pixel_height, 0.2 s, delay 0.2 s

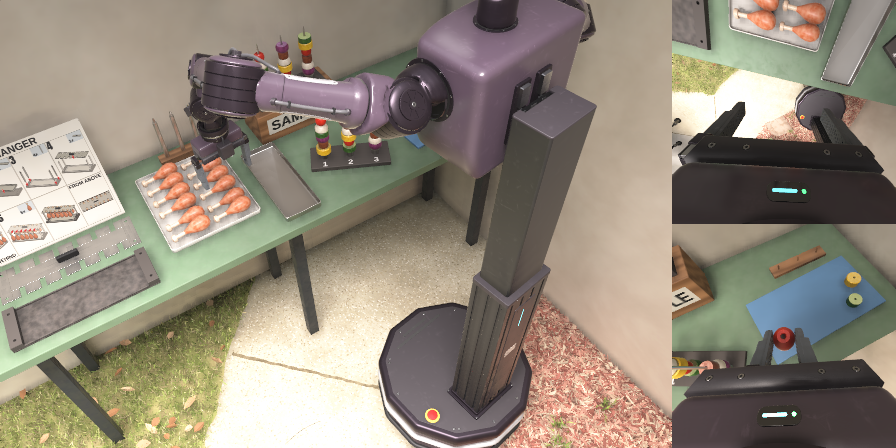R 207 1053 1398, -9 71 70, 99 0 13, 30. L -330 952 1000, 0 100 0, 78 0 63, 110. Base. Camera 1245, -5 76 65, 100 7 0

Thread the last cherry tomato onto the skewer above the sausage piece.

R399096230500489500494 L225171293 B500500500
